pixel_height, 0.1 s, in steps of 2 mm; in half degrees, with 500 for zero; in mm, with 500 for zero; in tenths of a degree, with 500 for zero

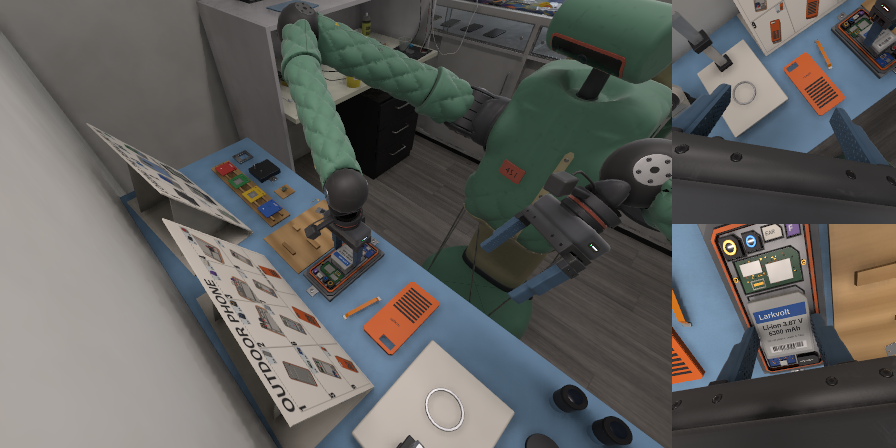R 5 615 443, 0 100 0, -67 0 74, 58. L 251 416 263, -65 73 -19, 6 29 95, 110. Base. Camera 1483, -3 75 66, 100 4 0

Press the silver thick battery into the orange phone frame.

R346252432500499500497 L502266533500500500500
